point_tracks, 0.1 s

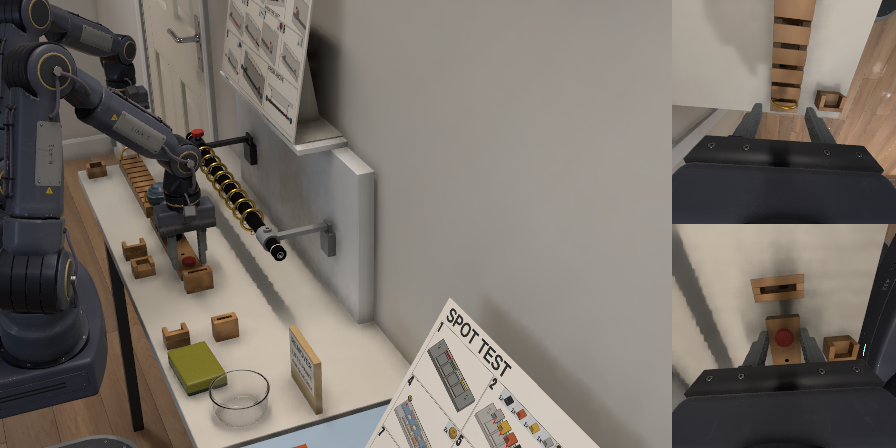R -290 70 1834, 1 88 47, -92 19 -34, 44. L -502 -207 2251, 2 88 47, -92 20 -34, 62. Base. Camera 954, -2 -88 -47
0: (182.5, 204.3, 1.778)
1: (203.6, 255.4, 1.845)
2: (172.1, 262.0, 1.824)
10: (121.4, 90.2, 2.194)
11: (110.6, 140.2, 2.236)
12: (144.2, 134.5, 2.265)
base: (0.000, 0.000, 0.000)

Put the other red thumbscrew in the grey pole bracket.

0: (182.2, 205.2, 1.778)
1: (193.8, 258.0, 1.839)
2: (182.1, 260.6, 1.831)
10: (121.3, 90.2, 2.194)
11: (110.5, 140.2, 2.236)
12: (144.2, 134.5, 2.265)
